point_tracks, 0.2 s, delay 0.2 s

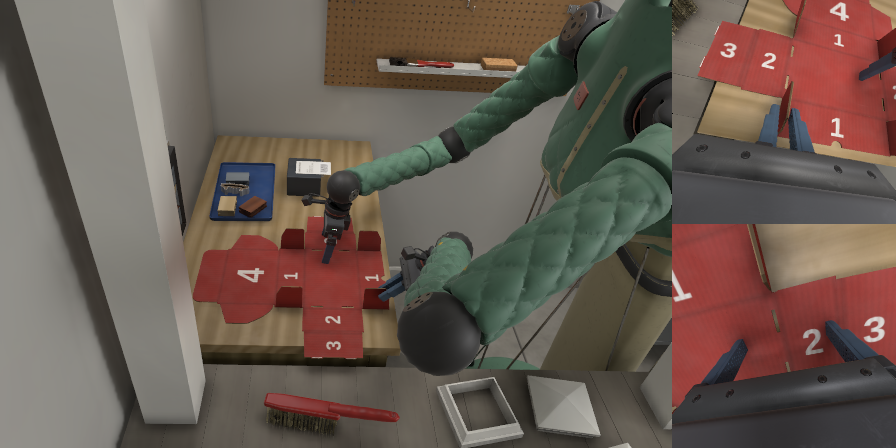R -29 62 1497, -23 77 60, -2 -62 79, 110. L 120 172 1300, -75 53 39, -3 -62 78, 15. Base. Camera 1771, 6 -78 -62
0: (334.6, 212.0, 1.425)
1: (325.1, 259.7, 1.446)
2: (324.8, 230.3, 1.548)
10: (422.2, 267.9, 1.253)
11: (382.4, 286.6, 1.314)
12: (383.7, 296.8, 1.287)
base: (0.000, 0.000, 0.000)

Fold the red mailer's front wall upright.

0: (334.5, 214.2, 1.430)
1: (325.0, 261.7, 1.451)
2: (324.7, 232.2, 1.553)
10: (421.5, 269.2, 1.257)
11: (381.9, 289.7, 1.312)
12: (382.8, 295.9, 1.296)
